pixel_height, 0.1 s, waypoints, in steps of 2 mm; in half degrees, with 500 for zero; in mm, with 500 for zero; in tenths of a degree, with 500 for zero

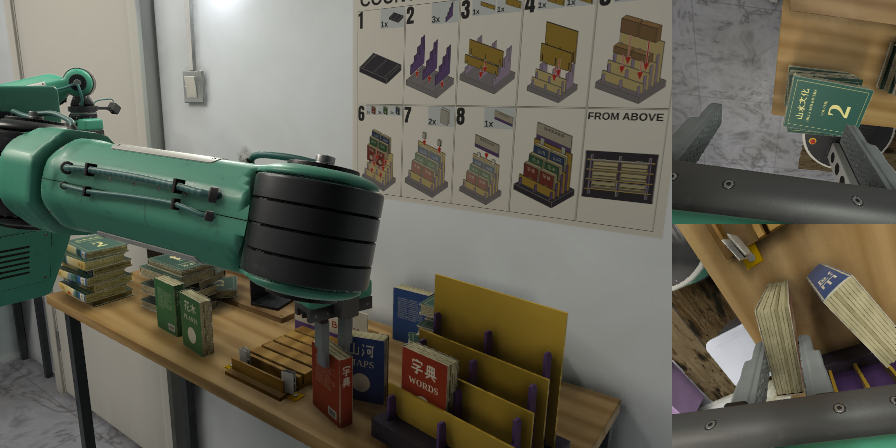R -6 398 778, -1 100 0, 84 1 54, 27. L -637 187 1415, 1 100 1, 73 0 -69, 110. Base. Camera 1283, 0 24 97, 100 1 0

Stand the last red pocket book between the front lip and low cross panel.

R333354442501501501492 L089165548499500501500 B500500500
